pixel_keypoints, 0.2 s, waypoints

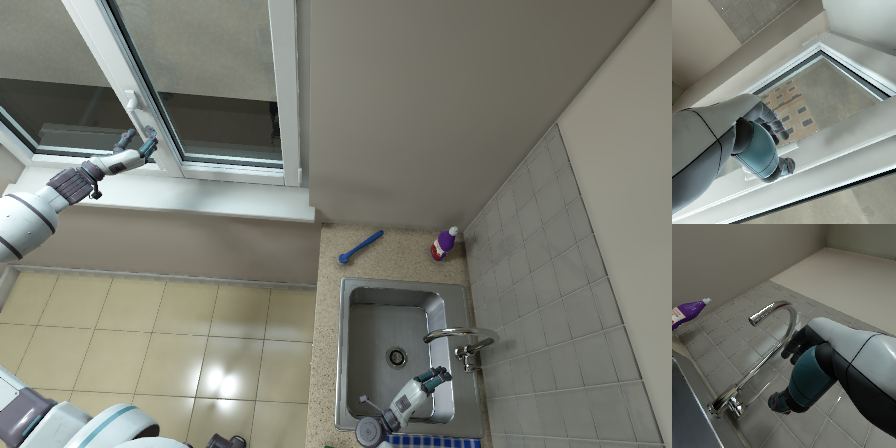R 310 489 1121, 83 -6 56, 31 -79 -54, 70, tips 22 13 154, 30 104 154, 5 103 155. L -616 -283 1140, 5 -87 49, -100 -4 4, 36, tips 22 -33 153, 30 -90 155, 6 -90 154. Camera 1541, 7 -48 -88

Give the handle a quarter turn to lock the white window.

R571754500592748502606721497t500500500i500500500m500500500 L288421481290374482313375481t500513500i500493499m500490500
